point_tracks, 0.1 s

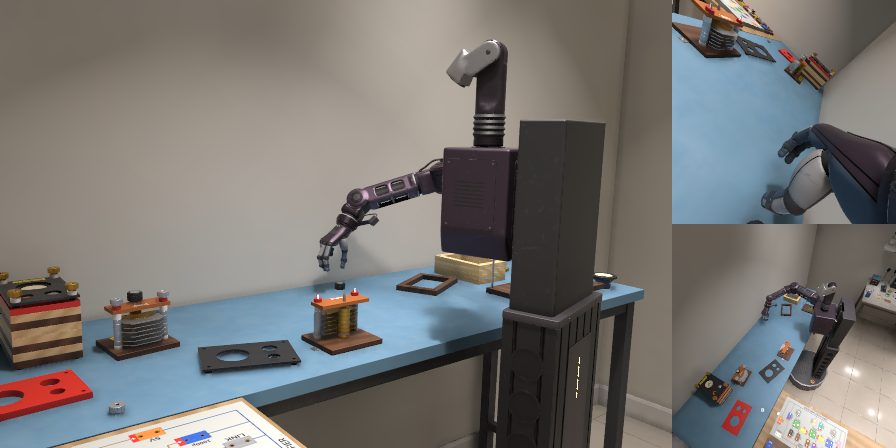R -4 119 1733, -1 99 14, -80 8 -60, 44, tips 12 11 105, 20 68 105, 6 68 106, -8 34 56, -18 33 50. Base. Camera 455, 1 -99 -15
0: (333.8, 223.0, 1.716)
1: (342.3, 263.6, 1.752)
2: (324.4, 266.2, 1.714)
3: (0.012, 0.011, 0.105)
4: (0.020, 0.068, 0.105)
5: (0.006, 0.068, 0.106)
6: (-0.008, 0.034, 0.056)
7: (-0.018, 0.033, 0.050)
base: (0.000, 0.000, 0.000)

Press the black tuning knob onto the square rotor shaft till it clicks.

0: (334.5, 224.1, 1.768)
1: (343.7, 263.7, 1.800)
2: (324.2, 265.7, 1.771)
3: (0.013, 0.011, 0.105)
6: (-0.009, 0.034, 0.055)
7: (-0.017, 0.033, 0.050)
